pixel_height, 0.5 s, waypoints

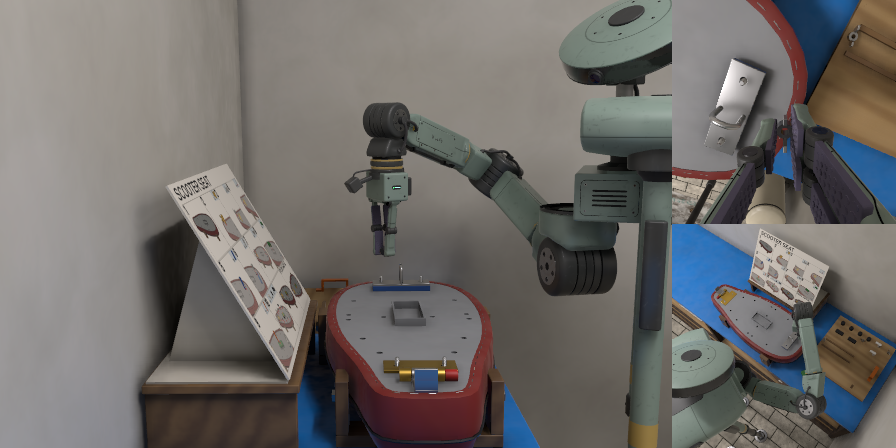R 96 257 1390, 0 100 0, -38 -1 93, 11. Base. Camera 451, 0 15 99, 100 2 0

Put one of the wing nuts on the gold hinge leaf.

R396249208499428500489 B500500500
